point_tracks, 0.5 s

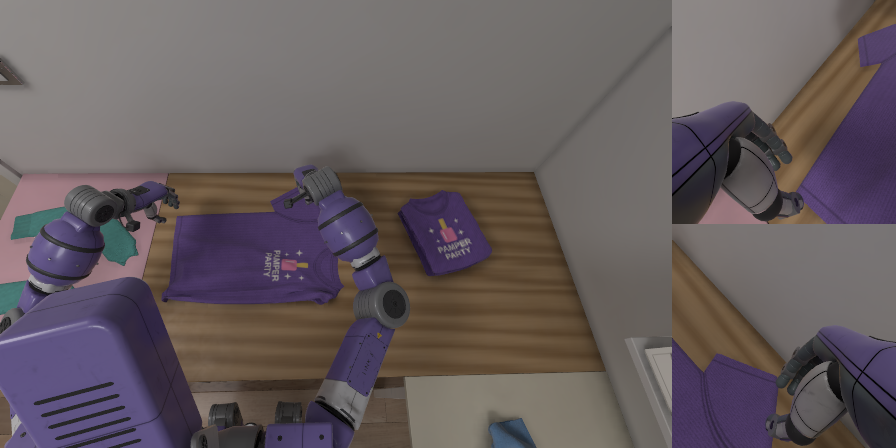R -87 -83 944, -4 44 90, -34 -85 40, 30, tips 15 25 124, 21 70 125, 4 71 125, -12 72 122. L -461 -33 910, -2 44 90, -39 82 -41, 34, tips 15 -23 124, 21 -71 126, 4 -72 125, -12 -72 122. Base. Camera 903, 3 -46 -89
0: (302.2, 169.3, 0.836)
1: (307.1, 201.1, 0.934)
2: (301.6, 186.6, 0.954)
3: (0.015, 0.025, 0.124)
4: (0.021, 0.070, 0.125)
5: (0.004, 0.071, 0.125)
6: (-0.012, 0.072, 0.122)
10: (145.5, 187.4, 0.802)
11: (161.1, 218.8, 0.899)
12: (172.8, 203.1, 0.921)
13: (0.015, -0.023, 0.124)
14: (0.021, -0.071, 0.126)
15: (0.004, -0.072, 0.125)
16: (-0.012, -0.072, 0.122)
base: (0.000, 0.000, 0.000)

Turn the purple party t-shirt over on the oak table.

0: (301.7, 164.9, 0.892)
1: (307.7, 195.6, 0.989)
2: (299.7, 182.3, 1.009)
3: (0.015, 0.022, 0.124)
4: (0.021, 0.071, 0.125)
6: (-0.012, 0.073, 0.122)
10: (154.5, 192.0, 0.844)
11: (167.6, 221.0, 0.942)
12: (180.8, 207.0, 0.962)
13: (0.015, -0.022, 0.124)
14: (0.021, -0.071, 0.125)
15: (0.004, -0.071, 0.125)
